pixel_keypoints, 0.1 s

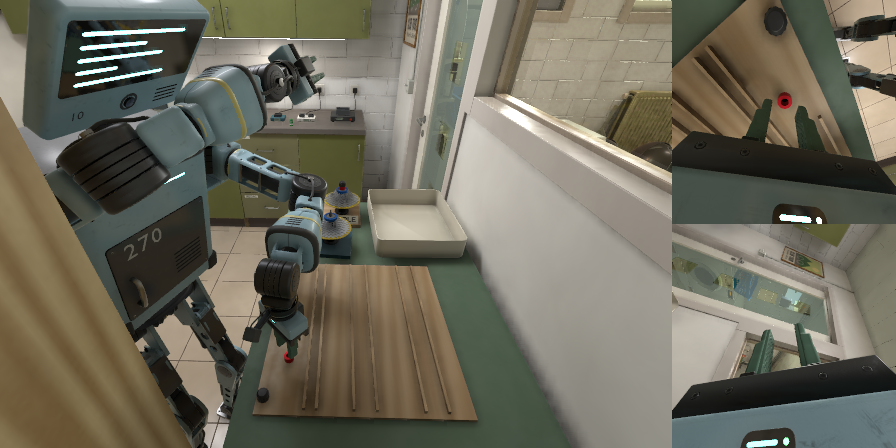R -51 -376 763, 44 -51 74, -48 -83 -28, 29. L -111 277 713, 0 84 55, -70 -39 59, 33. Base. Camera 688, 1 -83 -55

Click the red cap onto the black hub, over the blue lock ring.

R451280499 L445625501443669501457691501 B500500500
